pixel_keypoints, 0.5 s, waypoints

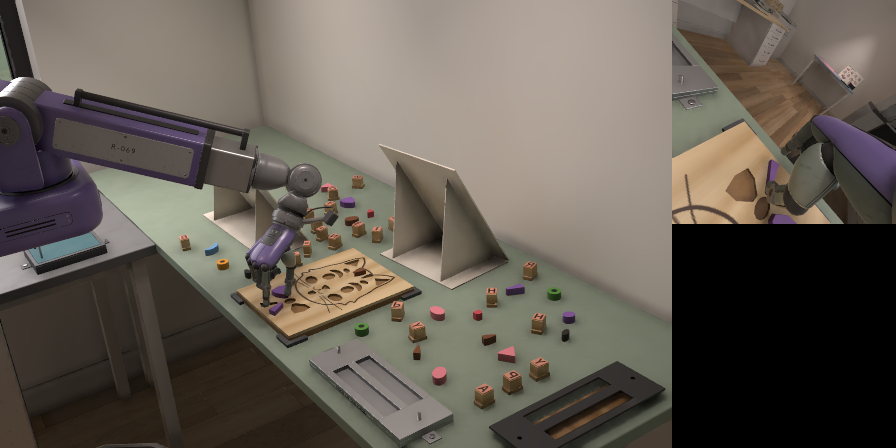R -117 139 1704, 7 92 39, -70 32 -64, 20, tips 15 18 122, 15 75 123, 7 32 72, -8 29 67, -18 32 59. Base. Camera 883, -9 -90 -42

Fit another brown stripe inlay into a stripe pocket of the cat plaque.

R481513453493593458479608452t500500500i500501500m499503513r500502510l500501509 B500500500
